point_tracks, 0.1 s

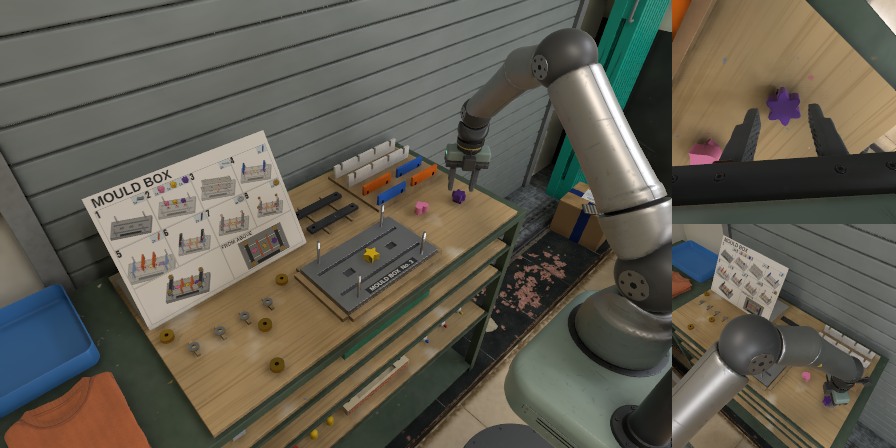R 350 -107 1278, 0 77 64, 100 6 -7, 46. Camera 807, 0 -77 -64
0: (467.9, 147.4, 1.201)
1: (447.9, 184.2, 1.280)
2: (472.0, 185.5, 1.275)

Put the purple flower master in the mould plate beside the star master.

0: (466.5, 153.4, 1.211)
1: (446.7, 189.5, 1.290)
2: (470.6, 190.8, 1.285)
